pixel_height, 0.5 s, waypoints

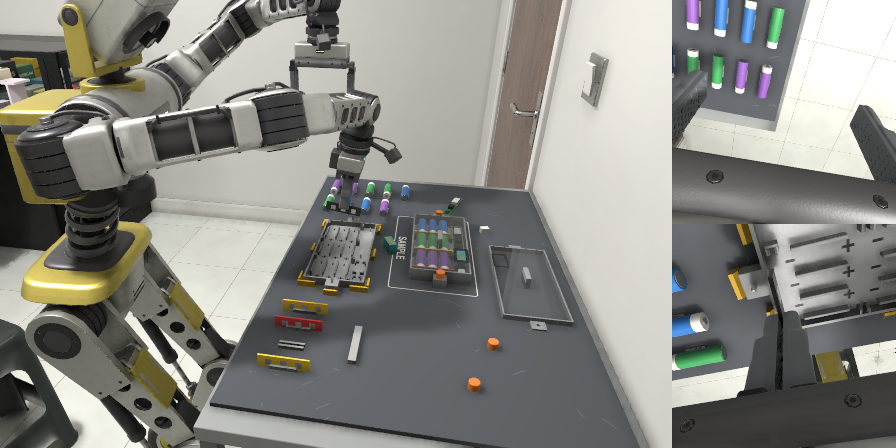R 24 443 972, -14 99 2, -17 0 -99, 2. L -27 252 1098, 0 100 0, -98 0 17, 110. Base. Camera 516, 1 45 89, 100 -1 0

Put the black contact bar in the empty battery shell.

R345205065500500500498 L321099264 B499500500
